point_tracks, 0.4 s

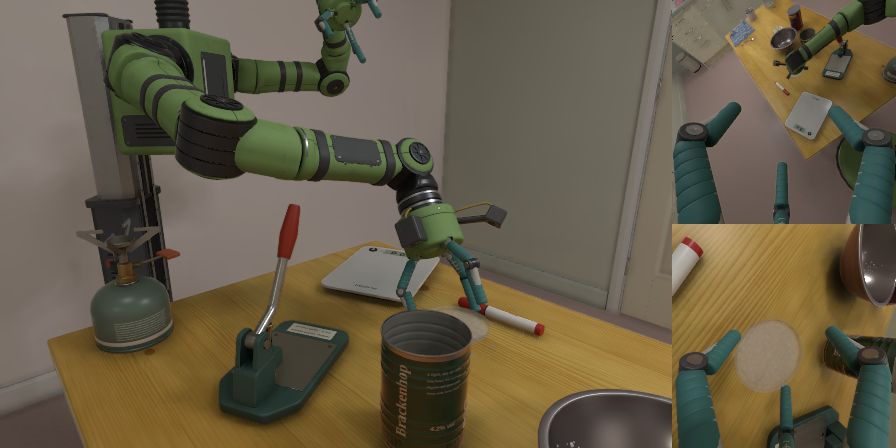R 164 120 617, 26 91 -32, 29 -39 -87, 100. L 44 -370 922, 30 79 -54, -92 9 -38, 102. Camera 362, -2 -96 -30
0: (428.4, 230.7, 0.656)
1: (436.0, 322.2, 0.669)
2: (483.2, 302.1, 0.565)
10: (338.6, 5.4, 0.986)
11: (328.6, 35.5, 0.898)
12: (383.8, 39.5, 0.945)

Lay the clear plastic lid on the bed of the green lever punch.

0: (393.8, 228.0, 0.669)
1: (402.3, 317.7, 0.681)
2: (440.4, 297.9, 0.579)
10: (338.4, 5.4, 0.987)
11: (328.4, 35.5, 0.898)
12: (383.7, 39.4, 0.945)
